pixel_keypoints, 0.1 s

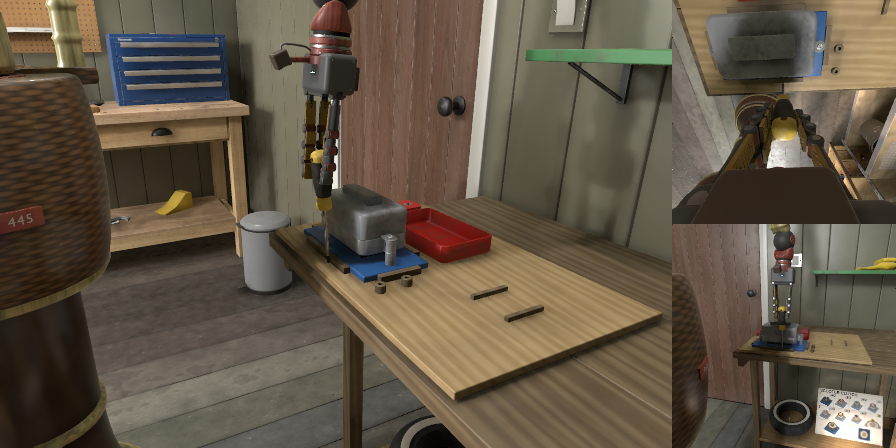R -24 -90 796, -9 95 30, 45 31 -84, 32. Base. Camera 377, 0 -94 -34

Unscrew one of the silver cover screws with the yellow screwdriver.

R490303499484411503496419508 B500500500
